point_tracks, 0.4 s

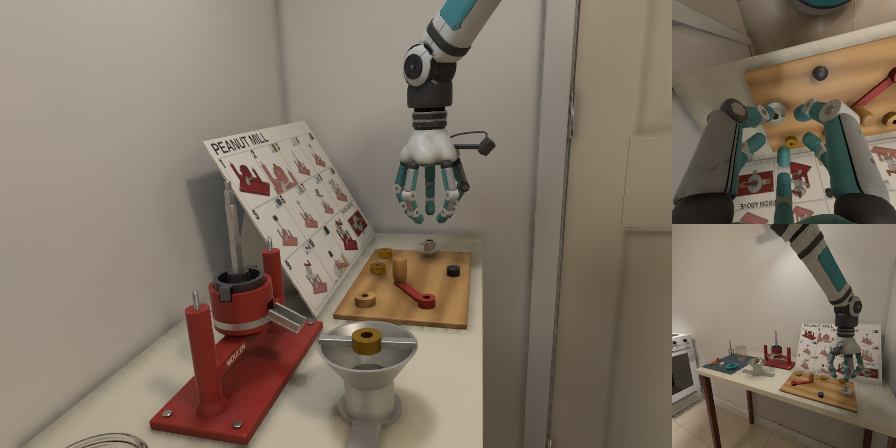R 171 -22 865, 6 96 26, -99 9 -10, 49, tips 0 -32 147, 31 -10 146, 19 27 147, -19 26 147, -31 -10 147. Base. Camera 320, -6 -96 -27
0: (428.7, 144.1, 0.834)
1: (447.5, 209.1, 0.869)
2: (410.6, 212.2, 0.861)
3: (0.000, -0.032, 0.147)
4: (0.031, -0.010, 0.146)
5: (0.019, 0.027, 0.147)
6: (-0.019, 0.026, 0.147)
7: (-0.031, -0.010, 0.147)
base: (0.000, 0.000, 0.000)

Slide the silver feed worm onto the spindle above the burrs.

0: (428.3, 145.3, 0.850)
1: (446.7, 209.0, 0.884)
2: (410.5, 212.1, 0.878)
7: (-0.031, -0.010, 0.146)
